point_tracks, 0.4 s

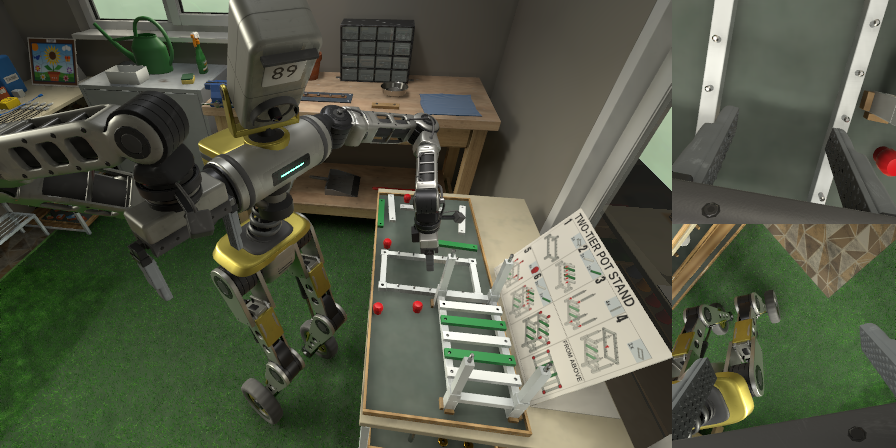R -192 57 501, 1 75 66, -62 52 -59, 110. L 275 98 1027, 20 75 63, -15 66 -74, 67. Base. Camera 844, -1 -76 -66
0: (175.1, 195.6, 0.422)
1: (236.8, 238.5, 0.539)
2: (159.4, 291.8, 0.463)
10: (426.9, 225.9, 0.951)
11: (429.3, 267.6, 0.994)
12: (427.8, 246.0, 1.059)
base: (0.000, 0.000, 0.000)

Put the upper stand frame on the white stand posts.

0: (175.3, 195.9, 0.422)
1: (236.9, 238.8, 0.539)
2: (159.5, 292.1, 0.463)
10: (436.8, 234.6, 0.974)
11: (430.7, 277.5, 1.013)
12: (428.8, 251.1, 1.093)
